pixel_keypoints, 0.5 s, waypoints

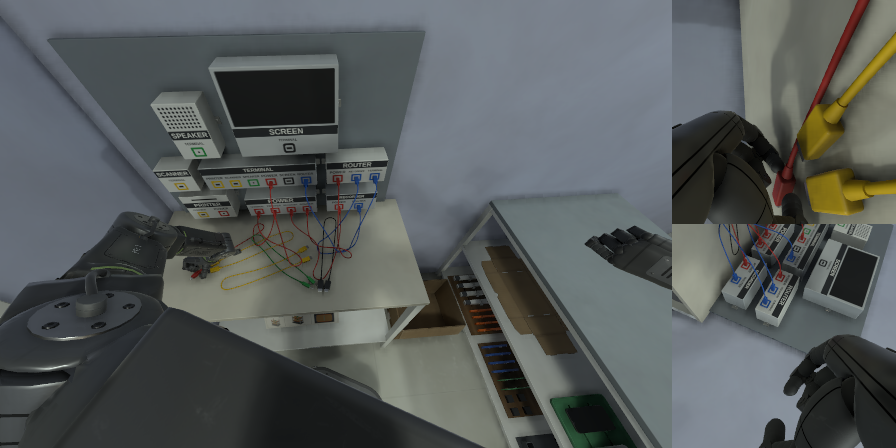R 494 34 402, 39 -39 83, -90 -34 27, 13, tips 15 22 90, 15 57 91, 6 36 62, -8 34 55, -18 33 50. L -496 182 799, -36 89 28, 83 44 -35, 11, tips 14 -23 90, 14 -56 92, 6 -36 62, -8 -34 56, -18 -33 50. Base. Head 21 52. Camera 1593, 0 -61 -79

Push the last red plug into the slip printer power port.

R828586501786531499759521502t500500500m500500500r500500500l500500500 L367531501363577503359572498t500495500i500508500m500500500r500500499l500500500 B500500500
